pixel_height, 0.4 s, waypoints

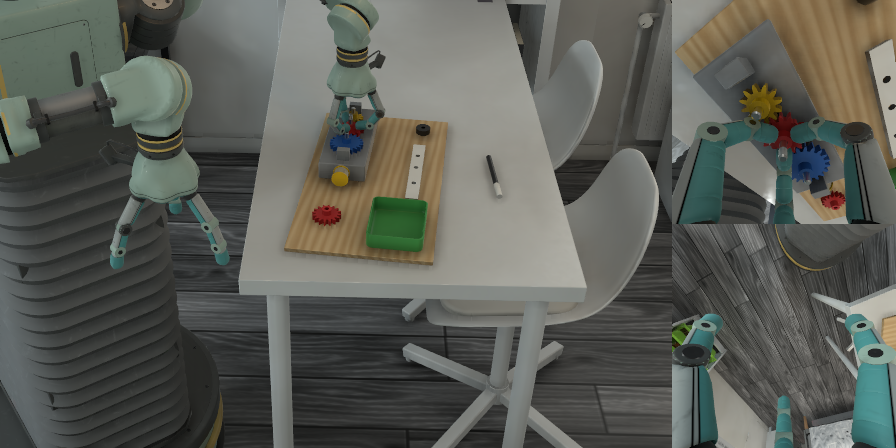R -225 813 1068, 0 100 0, 83 0 56, 142, tips 0 -82 147, 71 41 147, -71 41 147. L 36 974 1645, 0 100 0, 99 0 -15, 17, tips 0 17 131, 14 -8 131, -14 -8 131. Camera 1030, 0 59 81, 100 -1 0

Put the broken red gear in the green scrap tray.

R171238218500501500500 L350123066500499500483t500496499i494503497m505503497
